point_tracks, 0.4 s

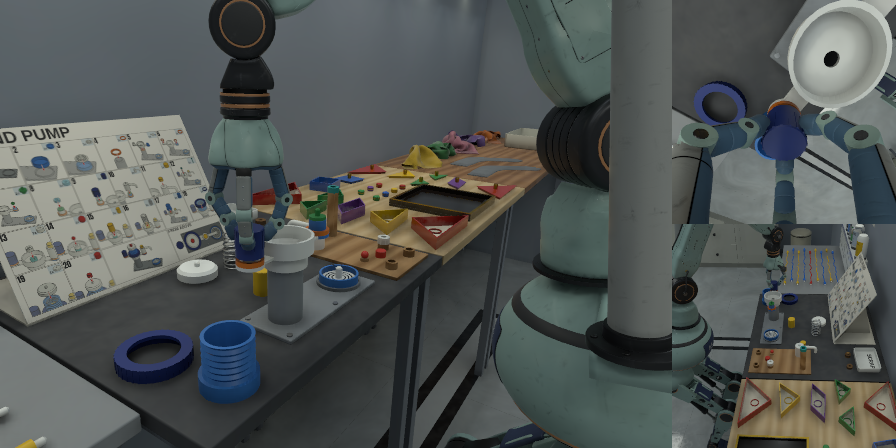R -114 12 625, -3 95 30, 90 15 -41, 29, tips 0 -22 145, 19 12 146, -19 12 146. Base. Camera 376, 4 -95 -31
0: (245.4, 140.3, 0.589)
1: (233.0, 229.5, 0.635)
2: (263.9, 235.5, 0.615)
3: (0.000, -0.022, 0.145)
4: (0.019, 0.012, 0.146)
5: (-0.019, 0.012, 0.146)
base: (0.000, 0.000, 0.000)

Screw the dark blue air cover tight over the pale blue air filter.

0: (245.3, 142.9, 0.590)
1: (246.8, 228.2, 0.652)
2: (249.8, 241.8, 0.601)
3: (0.000, 0.016, 0.117)
4: (-0.025, -0.015, 0.099)
5: (0.027, -0.015, 0.097)
